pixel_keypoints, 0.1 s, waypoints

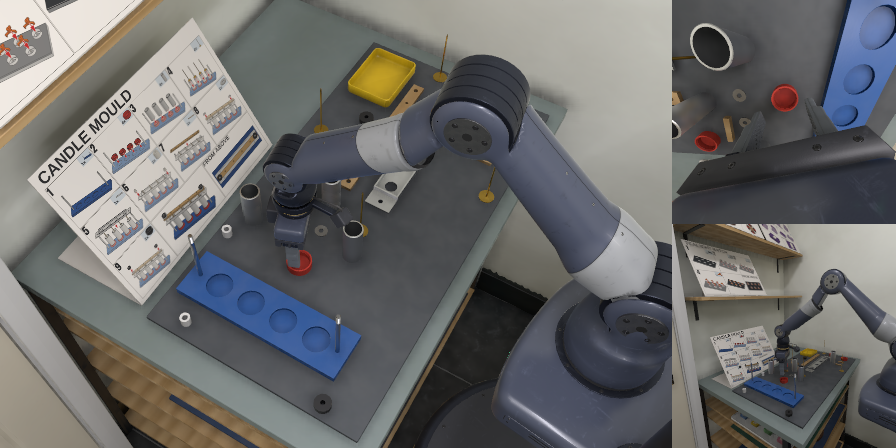R -65 35 1286, 0 55 83, -17 82 -55, 60. Base. Camera 1166, 1 -56 -83

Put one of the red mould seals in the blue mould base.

R459478513466509512457566512 B500499500
